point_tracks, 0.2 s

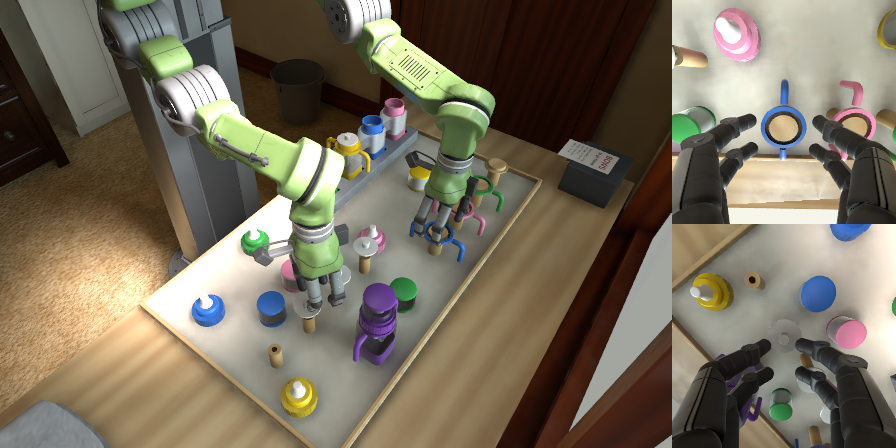R -31 111 790, 1 69 72, -38 -67 64, 26, tips 18 -21 147, 18 21 147, -18 21 146, -18 -21 146. L 204 0 931, 1 69 72, 62 -57 54, 62, tips 19 39 146, 18 -39 146, -18 -39 146, -18 39 146. Base. Camera 760, 0 -69 -72
0: (313.3, 241.8, 0.704)
1: (321.3, 300.6, 0.775)
2: (311.4, 279.5, 0.805)
3: (0.018, -0.021, 0.147)
4: (0.018, 0.021, 0.147)
5: (-0.018, 0.021, 0.146)
6: (-0.018, -0.021, 0.146)
10: (449.8, 175.9, 0.845)
11: (449.6, 211.3, 0.953)
12: (428.8, 235.1, 0.909)
13: (0.019, 0.039, 0.146)
14: (0.018, -0.039, 0.146)
15: (-0.018, -0.039, 0.146)
16: (-0.018, 0.039, 0.146)
base: (0.000, 0.000, 0.000)

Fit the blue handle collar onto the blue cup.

0: (313.2, 241.9, 0.704)
1: (321.3, 300.7, 0.775)
2: (311.4, 279.6, 0.805)
3: (0.018, -0.022, 0.147)
5: (-0.018, 0.020, 0.146)
6: (-0.018, -0.020, 0.146)
10: (448.6, 180.6, 0.853)
11: (448.6, 215.1, 0.962)
12: (427.8, 239.1, 0.917)
13: (0.019, 0.038, 0.146)
15: (-0.018, -0.038, 0.146)
